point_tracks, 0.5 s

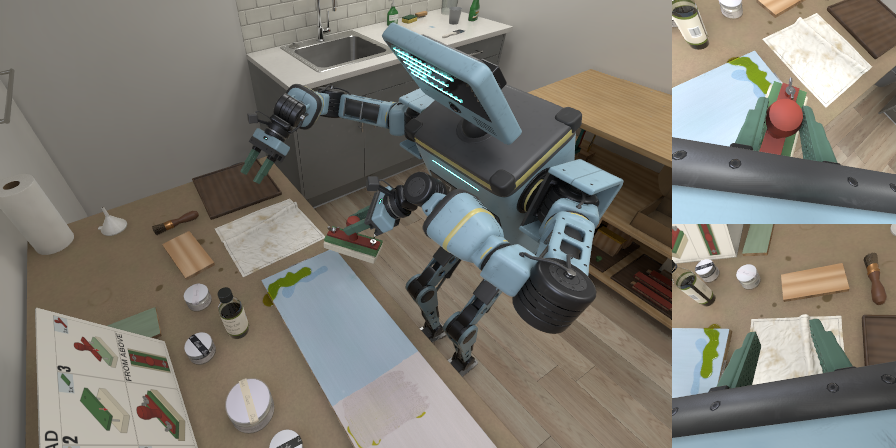R -238 -140 1086, -53 85 7, -69 -47 55, 54. L 39 1 941, -72 34 61, 28 -66 70, 34. Base. Camera 845, -4 -73 -68
0: (272.7, 136.6, 1.078)
1: (258.4, 178.6, 1.065)
2: (243.5, 168.1, 1.107)
10: (390.5, 205.5, 0.868)
11: (353.6, 216.3, 0.960)
12: (348.1, 230.7, 0.922)
base: (0.000, 0.000, 0.000)

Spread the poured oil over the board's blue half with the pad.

0: (272.5, 136.5, 1.079)
1: (258.3, 178.5, 1.066)
2: (243.3, 168.0, 1.107)
10: (390.4, 205.0, 0.869)
11: (351.8, 220.3, 0.948)
12: (349.8, 225.6, 0.934)
base: (0.000, 0.003, 0.001)
